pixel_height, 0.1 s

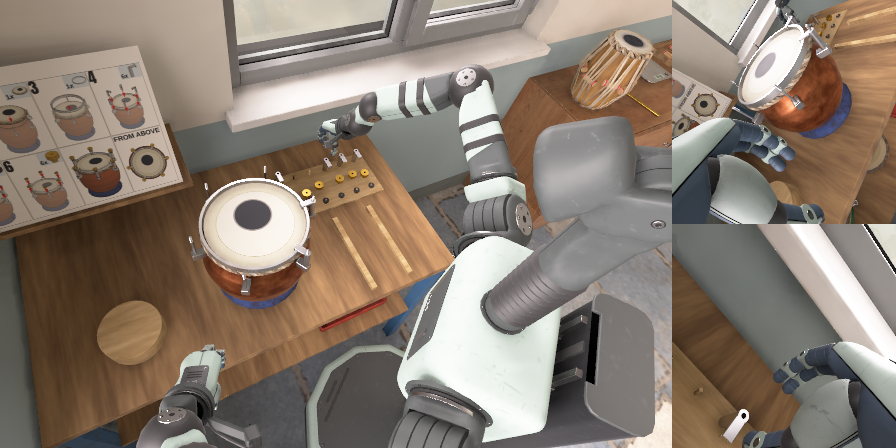R 88 868 839, -1 100 -1, -48 0 88, 47, tips 13 9 104, 20 69 105, 5 69 106, -8 33 56. L -105 689 132, 3 100 0, 9 0 -100, 43, tips 13 -12 105, 20 -67 105, 5 -67 105, -8 -34 55. Base. Camera 1012, 11 83 54, 99 -13 0

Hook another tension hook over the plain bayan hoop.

R329150111501502499500t500500500i500500500r500500500 L214381322500500500499t500500500i500500500m500499500r500500500
